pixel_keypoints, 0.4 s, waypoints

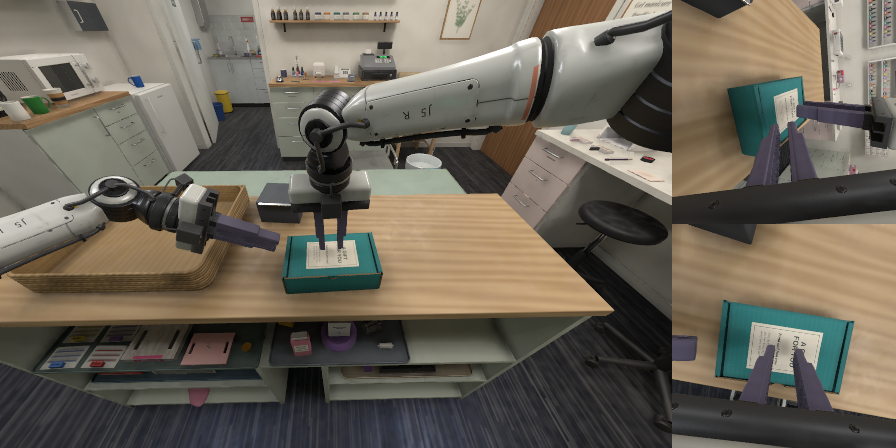R -11 38 481, 0 65 76, 100 -6 5, 27. L -133 36 466, 88 30 36, 46 -69 -56, 12. Base. Head 0 41. Camera 446, 0 -75 -66

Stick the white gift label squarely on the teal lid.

R483481537475538531497536531 L335487370411509380407526385 B500500500 E500500
